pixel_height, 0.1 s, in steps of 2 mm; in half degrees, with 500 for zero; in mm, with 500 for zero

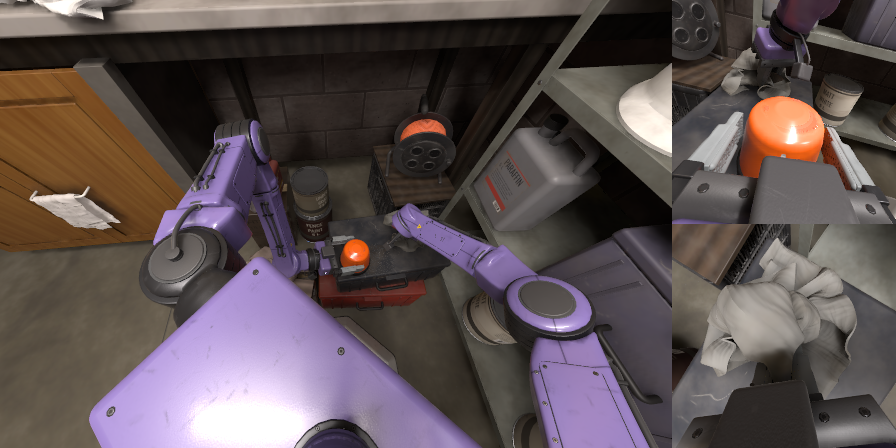R 258 703 402, 28 90 34, 78 0 -63, 19. L 59 659 298, 94 22 25, 25 0 -97, 94. Camera 1098, 0 85 53, 100 0 0

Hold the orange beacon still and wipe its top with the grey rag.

R408226218500500500491
